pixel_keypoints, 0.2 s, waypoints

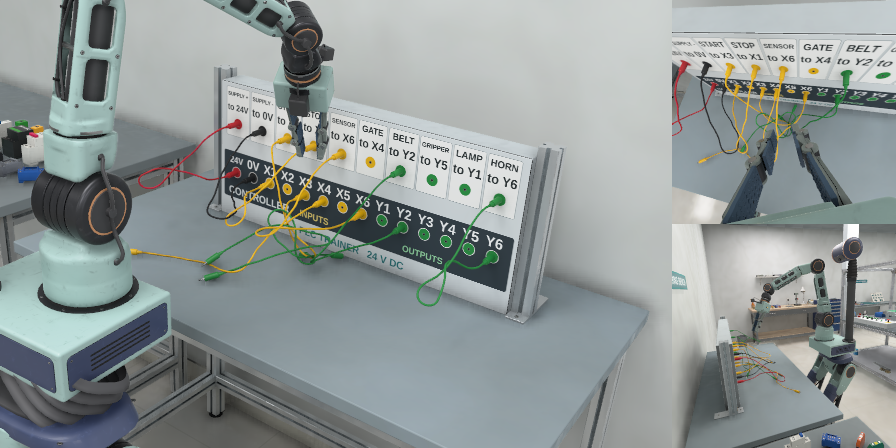R -49 -148 1530, 5 61 79, 98 14 -17, 27. Base. Camera 796, 6 -91 -41

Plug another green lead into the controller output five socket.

R477343487465405489490407494 B500500500
